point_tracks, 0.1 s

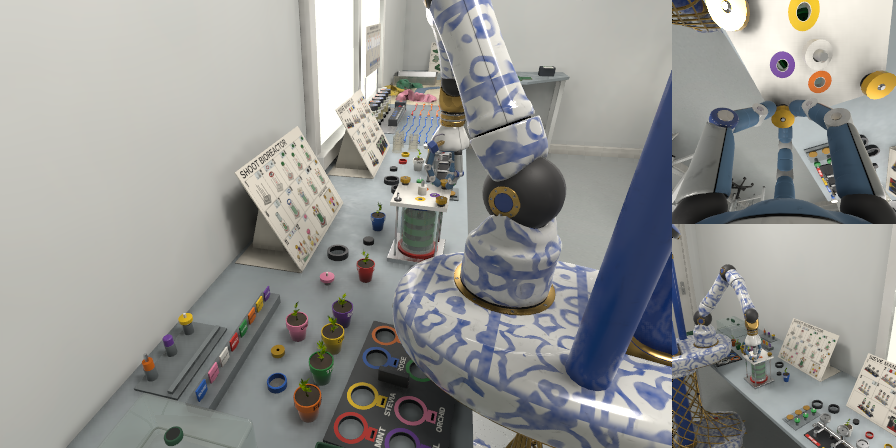R 282 -110 1028, 2 88 48, -34 -45 83, 21, tips 0 -19 146, 15 7 146, -16 12 146. Base. Camera 602, -2 -88 -48
0: (449.7, 134.9, 0.971)
1: (448.6, 183.3, 1.011)
2: (439.6, 177.7, 1.045)
3: (0.000, -0.019, 0.146)
4: (0.015, 0.007, 0.146)
5: (-0.016, 0.012, 0.146)
base: (0.000, 0.000, 0.000)

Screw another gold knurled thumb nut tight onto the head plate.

0: (450.4, 135.0, 0.971)
1: (444.8, 182.5, 1.017)
2: (444.1, 178.6, 1.040)
3: (0.000, -0.009, 0.142)
4: (0.001, 0.001, 0.138)
5: (-0.004, 0.001, 0.139)
